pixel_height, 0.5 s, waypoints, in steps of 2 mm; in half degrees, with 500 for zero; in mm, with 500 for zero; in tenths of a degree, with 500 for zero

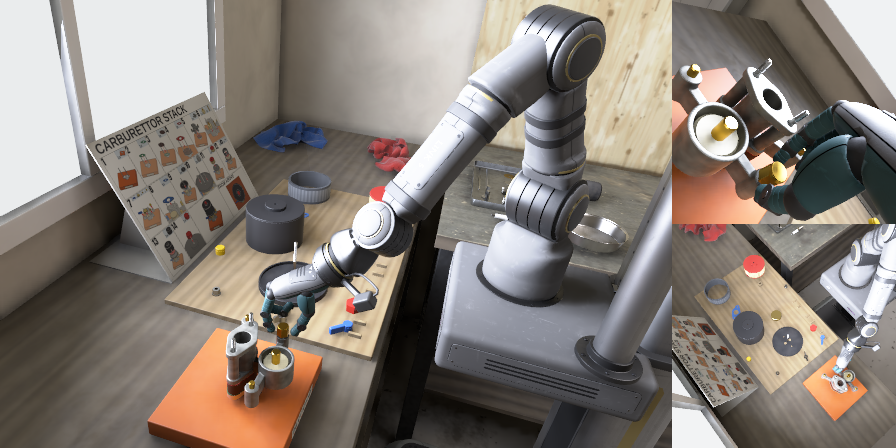R -33 494 549, -10 99 1, -99 -10 5, 12, tips 12 22 104, 13 57 106, 6 36 63. Base. Camera 1430, 4 49 87, 100 -9 0

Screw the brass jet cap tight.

R282327468500499500488t500506499i500491499m500500500 B500500500
